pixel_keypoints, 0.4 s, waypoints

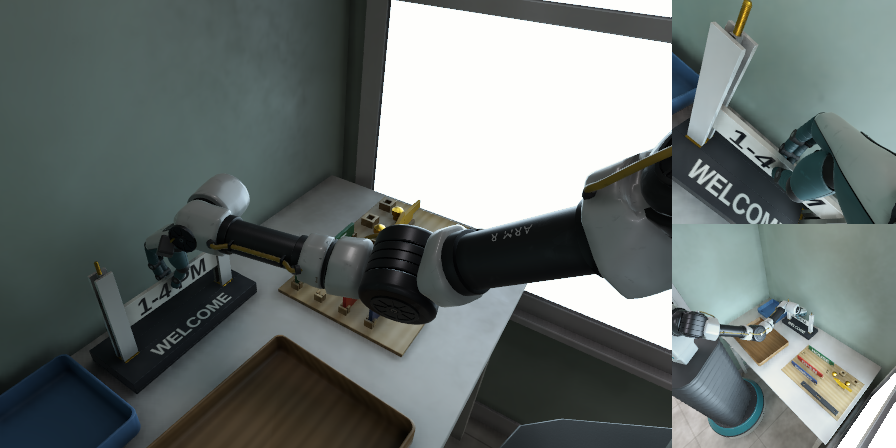R -295 102 842, -9 82 57, -91 -31 29, 1, tips 16 39 123, 20 57 125, 6 55 124, -10 40 61, -21 39 55. Base. Camera 698, 3 -81 -58

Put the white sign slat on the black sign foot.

R334537536344614534337610532t505536478i500479490m499481488r500500500l501500500 B500500500
